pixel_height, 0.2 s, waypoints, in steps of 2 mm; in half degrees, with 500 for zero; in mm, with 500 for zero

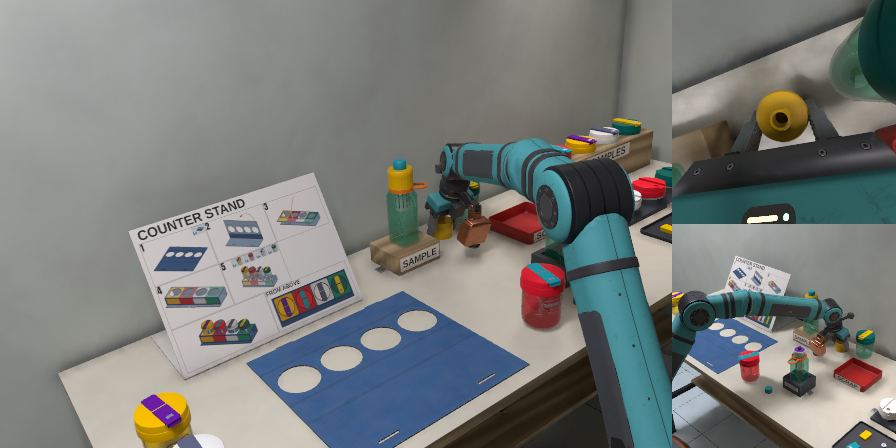R 205 713 1508, -18 92 35, 89 0 46, 57. Camera 1534, -4 41 91, 100 10 0

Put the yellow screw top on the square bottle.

R441225413500500500488
